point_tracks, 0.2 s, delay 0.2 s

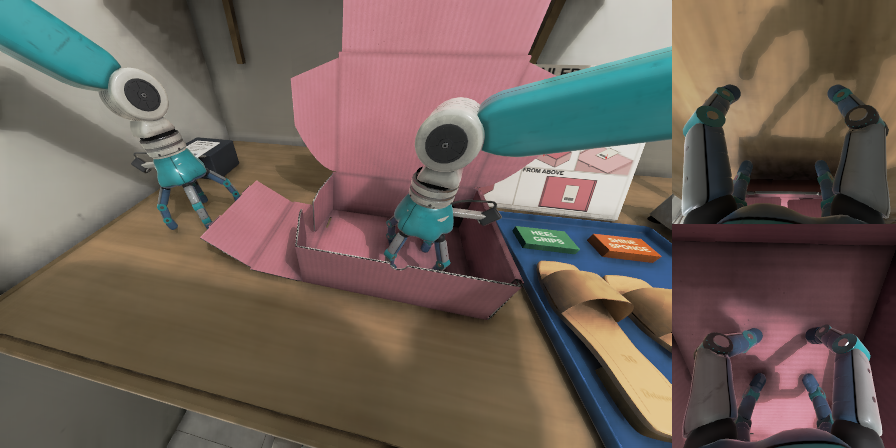R 132 57 400, 0 75 66, -84 35 -41, 67, tips 0 -39 123, 39 0 123, 0 41 123, -40 0 123. L -272 -28 471, 15 77 62, -52 -47 71, 118, tips 0 66 123, 66 0 123, 0 -66 123, -66 0 124. Base. Head 12 41. Camera 322, 0 -75 -66
0: (427.6, 199.8, 0.322)
1: (425.5, 245.5, 0.418)
2: (391.2, 265.4, 0.383)
3: (0.000, -0.039, 0.123)
4: (0.039, 0.000, 0.123)
5: (0.000, 0.041, 0.123)
6: (-0.040, 0.000, 0.123)
10: (170.9, 154.8, 0.397)
11: (202.3, 197.0, 0.520)
12: (209.3, 225.2, 0.421)
13: (0.000, 0.066, 0.123)
14: (0.066, 0.000, 0.123)
15: (0.000, -0.066, 0.123)
16: (-0.066, 0.000, 0.124)
base: (0.000, 0.000, 0.000)
head: (0.202, 0.720)

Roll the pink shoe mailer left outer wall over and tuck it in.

0: (424.5, 210.0, 0.331)
1: (423.4, 252.4, 0.427)
2: (389.7, 272.6, 0.392)
4: (0.040, 0.000, 0.125)
5: (0.000, 0.041, 0.124)
6: (-0.051, 0.000, 0.124)
10: (177.7, 151.6, 0.392)
11: (217.1, 197.4, 0.513)
12: (222.6, 218.9, 0.404)
15: (0.000, -0.066, 0.124)
16: (-0.066, 0.000, 0.123)
